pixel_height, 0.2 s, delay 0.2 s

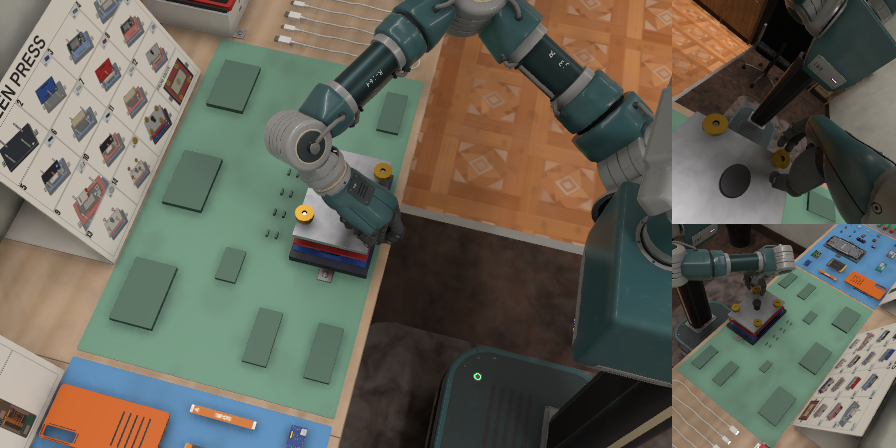R 69 964 541, 0 100 0, 95 0 -33, 38, tips 15 20 125, 24 73 126, 6 73 125, -10 41 65, -21 39 59. Base. Camera 1051, 2 87 49, 100 -2 0

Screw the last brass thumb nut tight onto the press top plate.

R366226088500396500501t500500500i500500500m500500500r500499501l500500499 B500500500
